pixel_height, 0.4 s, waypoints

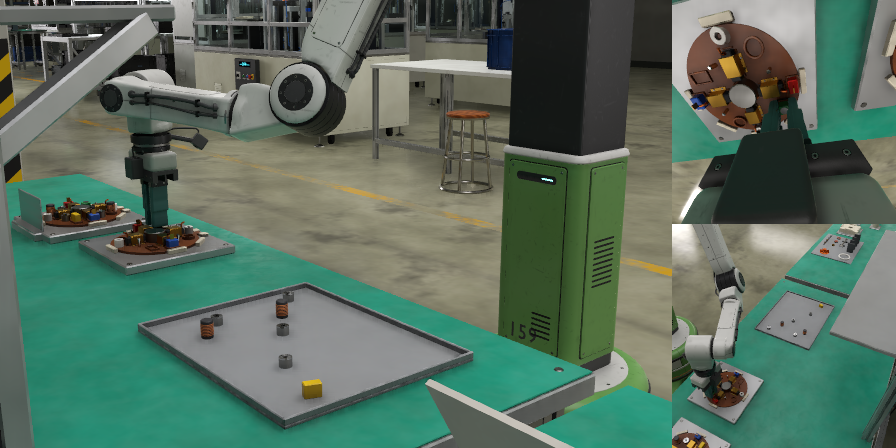R -324 366 1475, 0 100 0, -61 0 79, 14. Base. Camera 411, 0 25 97, 100 1 0

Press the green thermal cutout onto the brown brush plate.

R156225031500500500487 B500500500
